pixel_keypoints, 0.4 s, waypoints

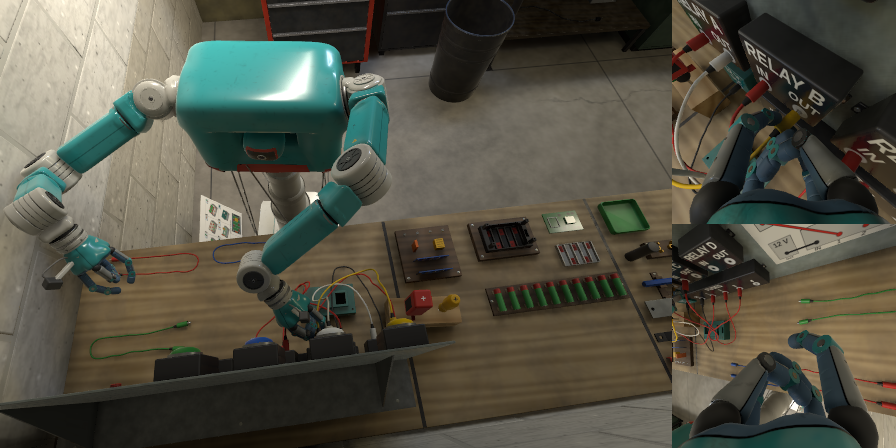R -471 132 762, 41 73 55, -56 -27 78, 0, tips 0 22 80, 15 0 123, 0 -8 98, -15 0 123. L -43 253 784, 57 73 38, -12 52 -84, 0, tips 0 -22 80, 12 0 124, 0 7 98, -10 0 122. Base. Camera 1860, 1 -42 -91

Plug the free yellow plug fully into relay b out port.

R243533500t500501505i500500500m500490490r500500500 L440620518478673500481662498t500499505i485500492m500509489r516500490 B500500500
